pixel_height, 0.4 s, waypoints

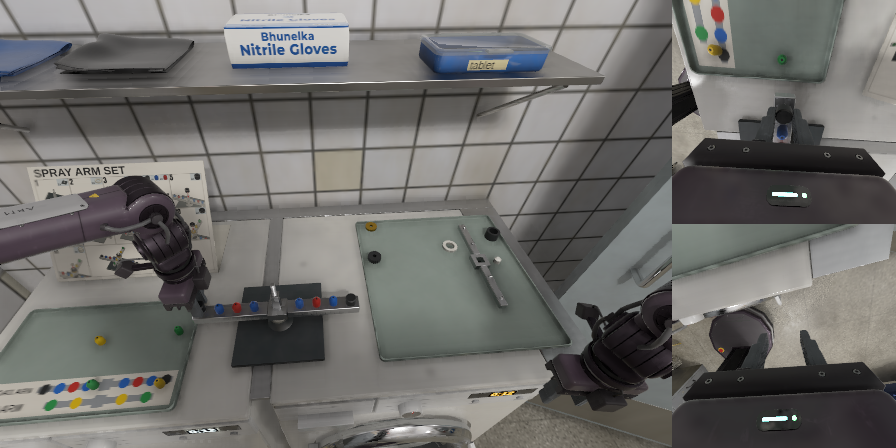R 406 597 183, 0 100 0, 100 0 -7, 46. L -294 581 356, 0 100 0, -7 0 100, 23. Base. Camera 677, 0 69 73, 100 0 0

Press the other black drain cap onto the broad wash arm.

R562396080 L200308084500500497477 B500500500
